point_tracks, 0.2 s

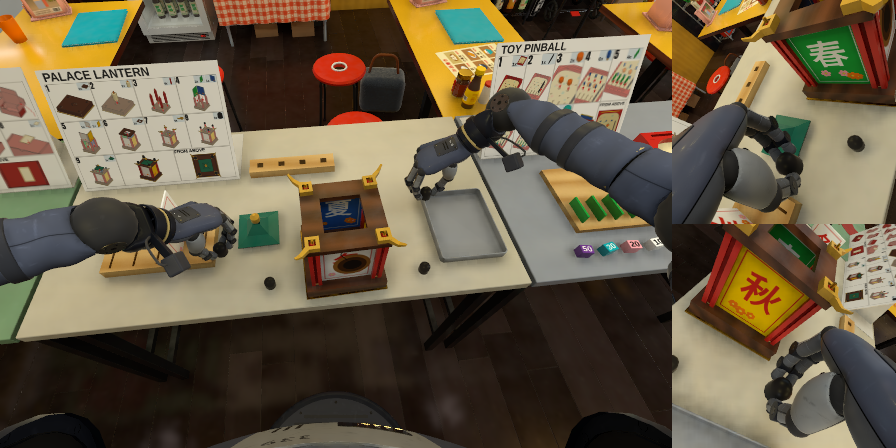R 199 -71 715, 0 56 83, -100 7 -5, 18, tips 15 30 124, 24 63 125, 6 62 126, -10 43 56, -22 41 51. L -226 47 622, 0 56 83, -58 68 -46, 18, tips 15 -31 123, 23 -65 125, 6 -64 124, -10 -43 56, -22 -42 51. Base. Head 0 56. Camera 693, 0 -56 -83
0: (439.5, 150.2, 0.615)
1: (433.4, 190.2, 0.716)
2: (416.6, 191.3, 0.714)
3: (0.015, 0.030, 0.124)
4: (0.024, 0.063, 0.125)
5: (0.006, 0.062, 0.126)
6: (-0.010, 0.043, 0.056)
7: (-0.022, 0.041, 0.051)
10: (195.3, 210.7, 0.522)
11: (210.2, 254.7, 0.613)
12: (224.8, 240.7, 0.630)
13: (0.015, -0.031, 0.123)
14: (0.023, -0.065, 0.125)
15: (0.006, -0.064, 0.124)
16: (-0.010, -0.043, 0.056)
17: (-0.022, -0.042, 0.051)
base: (0.000, 0.000, 0.000)
head: (-0.002, 0.978)

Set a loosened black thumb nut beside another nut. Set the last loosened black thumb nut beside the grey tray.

0: (432.8, 167.8, 0.653)
1: (424.7, 203.5, 0.753)
2: (415.2, 204.2, 0.752)
3: (0.016, 0.041, 0.121)
4: (0.022, 0.056, 0.124)
5: (0.006, 0.056, 0.123)
7: (-0.021, 0.041, 0.051)
10: (205.0, 228.1, 0.561)
11: (220.4, 264.3, 0.656)
12: (228.8, 255.9, 0.666)
13: (0.015, -0.042, 0.121)
14: (0.023, -0.059, 0.123)
15: (0.006, -0.060, 0.123)
16: (-0.011, -0.043, 0.056)
17: (-0.021, -0.042, 0.051)
